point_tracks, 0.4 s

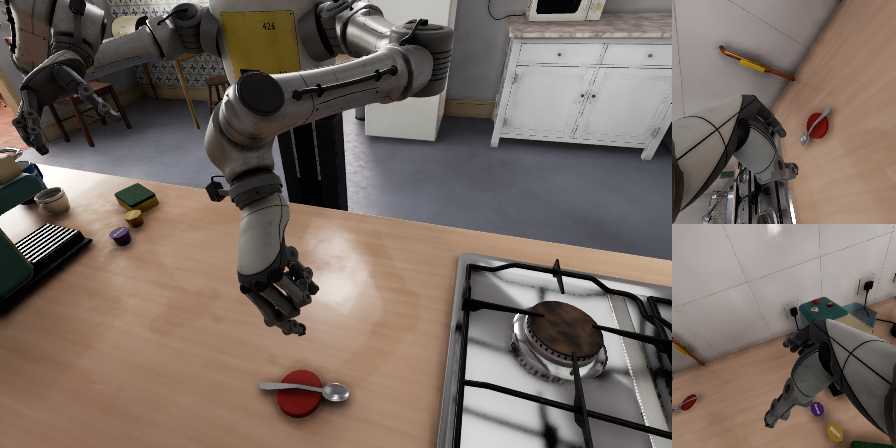R -445 -166 608, 57 82 -2, -74 50 -45, 104, tips 9 -10 133, 25 112 135, 7 113 135, -11 113 131. L -44 108 469, 54 70 46, 16 -63 76, 30, tips 13 -19 134, 17 -83 135, 7 -47 80, -11 -44 71. Camera 488, -7 -78 -62
0: (37.2, 69.3, 0.610)
1: (112.7, 113.2, 0.636)
2: (35.4, 140.4, 0.580)
3: (0.009, -0.010, 0.133)
4: (0.025, 0.112, 0.135)
5: (0.007, 0.113, 0.135)
6: (-0.011, 0.113, 0.131)
10: (242.0, 243.2, 0.413)
11: (306.0, 290.0, 0.488)
12: (297.4, 320.3, 0.450)
13: (0.013, -0.019, 0.134)
14: (0.017, -0.083, 0.135)
15: (0.007, -0.047, 0.080)
16: (-0.011, -0.044, 0.071)

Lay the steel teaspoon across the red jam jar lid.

done
